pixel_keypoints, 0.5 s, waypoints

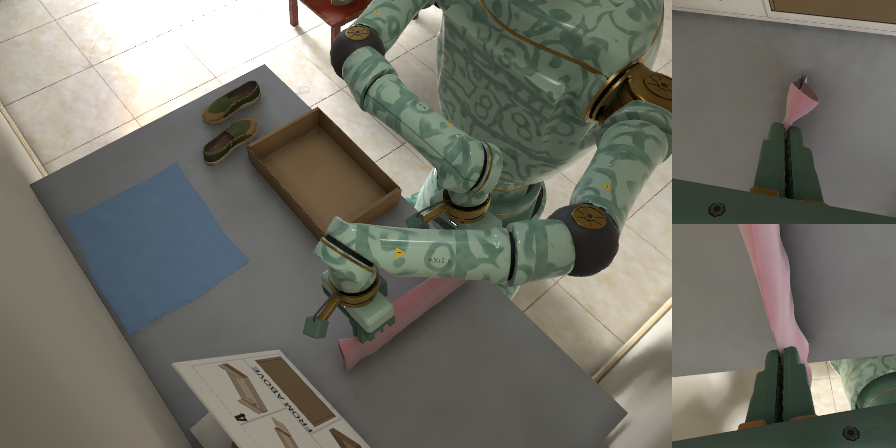R 211 55 909, 12 65 75, -60 -55 58, 2. L 41 169 837, 11 65 75, -60 -56 57, 2. Base. Camera 926, 2 -52 -85

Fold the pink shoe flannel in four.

R612465529616544522605530526 L505579533509638528519654525 B500500500
